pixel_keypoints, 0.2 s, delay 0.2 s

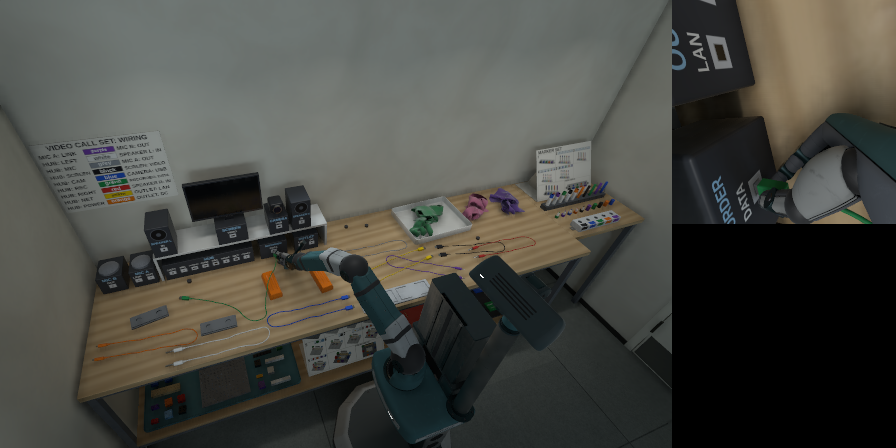R -284 144 1712, -79 -38 49, 14 66 74, 1, tips 18 34 125, 16 57 126, 7 45 62. Base. Camera 1282, 3 -75 -66

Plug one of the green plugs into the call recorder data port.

R457560502439542505439544500t502516495i503484494 B500500500
